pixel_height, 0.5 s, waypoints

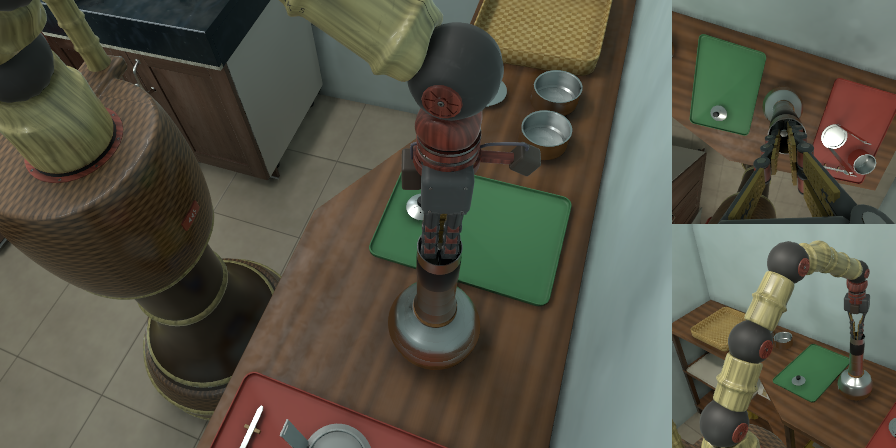R 59 607 349, -1 100 -3, -9 -4 -100, 11. Base. Camera 930, -11 84 53, 99 13 0

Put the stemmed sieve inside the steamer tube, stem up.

R437244313500500500496
